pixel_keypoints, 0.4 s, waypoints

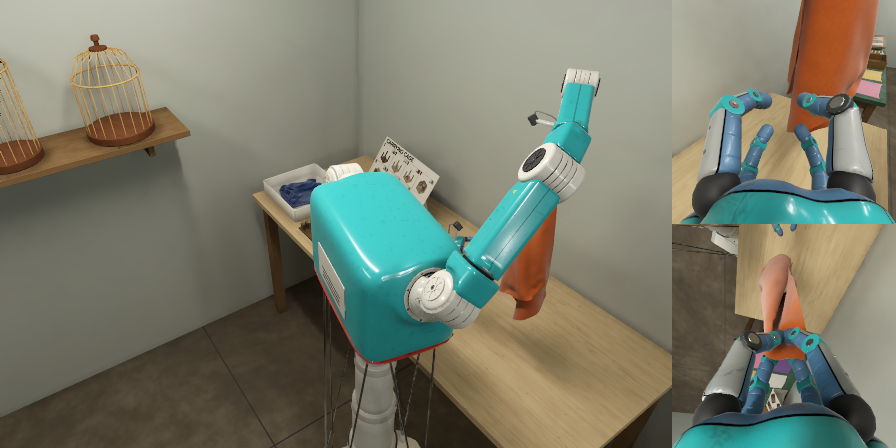R 554 -139 1269, 3 80 60, 100 -7 4, 0, tips 0 -7 123, 6 0 125, 0 6 125, -8 0 124. L 464 101 1568, 92 27 -28, -25 -15 -96, 40, tips 0 27 123, 26 0 123, 0 -26 123, -26 0 123. Base. Camera 1353, -2 -81 -59

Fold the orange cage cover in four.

R734347502719414501726413502t500522484i467500471m500465471r535500471 L613530501650545496650549501t500500500i501500500m500500500r500500500 B500500500
